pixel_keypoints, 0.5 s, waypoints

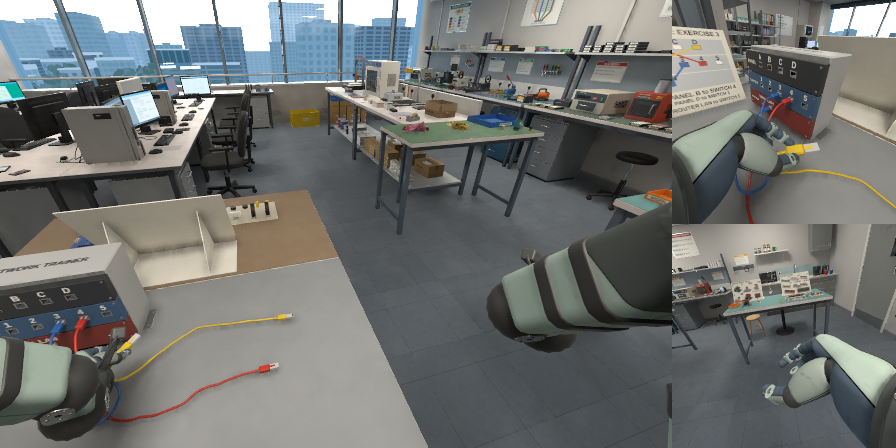R 391 136 527, 17 6 98, 98 12 -18, 19, tips 13 17 104, 13 61 105, 5 36 62, -8 34 56. L -422 250 568, 10 14 99, 99 6 -11, 1, tips 10 -30 104, 16 -50 105, 5 -38 53, -9 -36 47. Base. Camera 1516, 0 -85 -52

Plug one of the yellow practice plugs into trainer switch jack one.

R759634500698607501725612499t500500500i500500500m500500500r500500501 L129786316207732361198733353t504483493i500517493m500500500r500501500 B500500500
